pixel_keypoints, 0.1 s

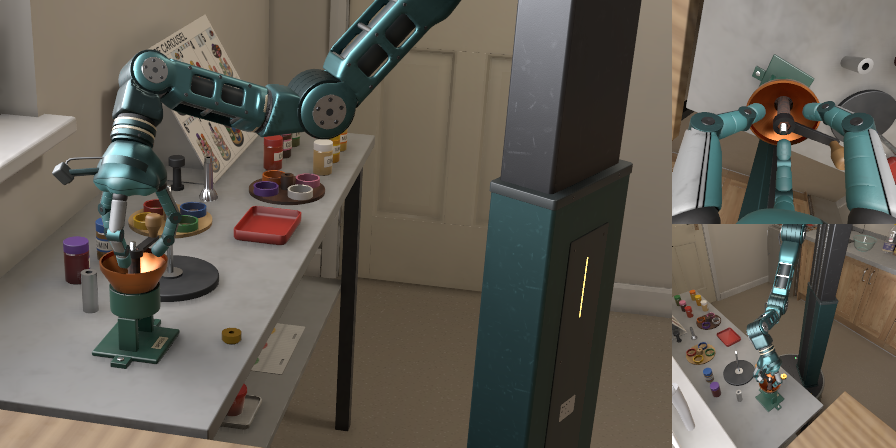R -287 35 1537, -3 93 38, 21 -36 91, 50, tips 0 -33 152, 29 17 152, -29 17 153. Base. Camera 774, 4 -93 -38

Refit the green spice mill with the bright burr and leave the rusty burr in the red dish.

R295416500289549501307523499t500503500i498498500m502499500 B500500500
